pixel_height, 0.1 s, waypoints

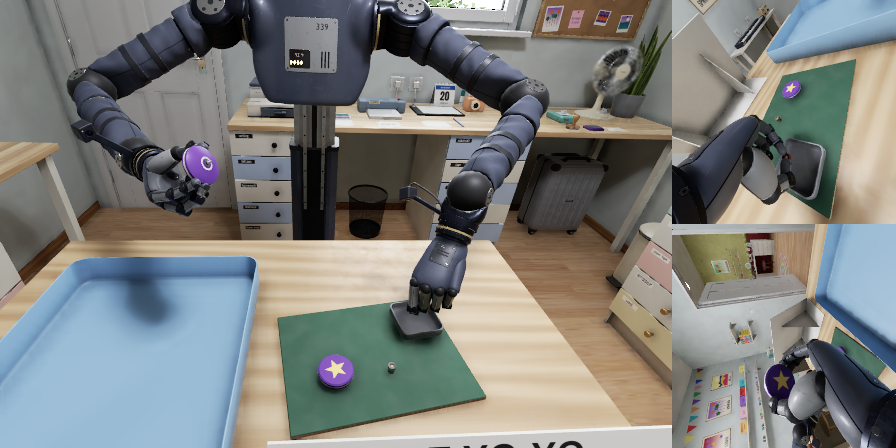R -186 198 464, 83 -49 -26, 8 56 -82, 48, tips 15 17 124, 22 82 128, 6 79 125, -10 43 56, -22 42 51. L 168 452 457, -1 100 0, 54 0 84, 2, tips 18 -33 107, 19 -55 109, 7 -45 63, -10 -42 56, -22 -42 51. Base. Camera 504, 2 52 85, 100 -4 0

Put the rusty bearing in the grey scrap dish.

R197165306502499499485t501533490i499497500m499473490r500500500l500500500 L418309049500500500498t500496497i501507496m500500500r500500500l501501500 B500500501
